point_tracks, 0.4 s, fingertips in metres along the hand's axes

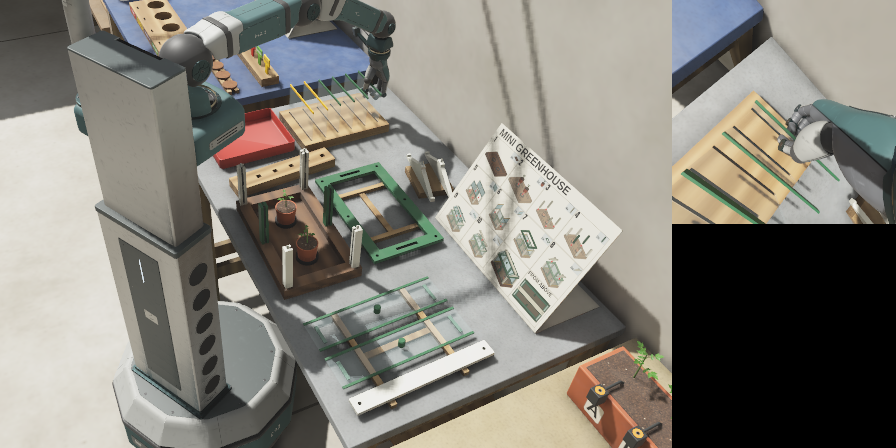R 81 -390 2114, -57 76 31, 67 21 71, 0, tips 19 60 115, 23 65 94, 5 67 99. Base. Camera 1233, 5 -73 -68
0: (385.1, 61.5, 2.077)
1: (359.7, 93.4, 2.107)
2: (363.9, 95.7, 2.121)
3 thumb: (0.019, 0.060, 0.115)
4 index: (0.023, 0.065, 0.094)
5 middle: (0.005, 0.067, 0.099)
base: (0.000, 0.000, 0.000)

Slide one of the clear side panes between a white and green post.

0: (385.9, 55.7, 2.064)
1: (360.3, 87.9, 2.094)
2: (364.6, 90.2, 2.109)
3 thumb: (0.022, 0.071, 0.106)
4 index: (0.023, 0.064, 0.095)
5 middle: (0.005, 0.066, 0.099)
